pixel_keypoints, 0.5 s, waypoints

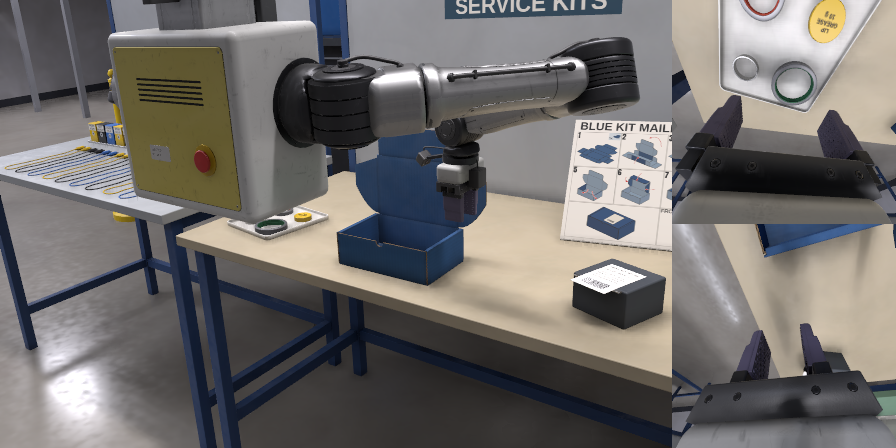R 249 -25 1332, 7 94 34, 66 -30 69, 39. L -195 -114 1814, 7 94 33, 77 15 -62, 94. Base. Camera 1416, -7 -94 -33

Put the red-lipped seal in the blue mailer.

R623392499616486498631473499 L421371503440440503411433503
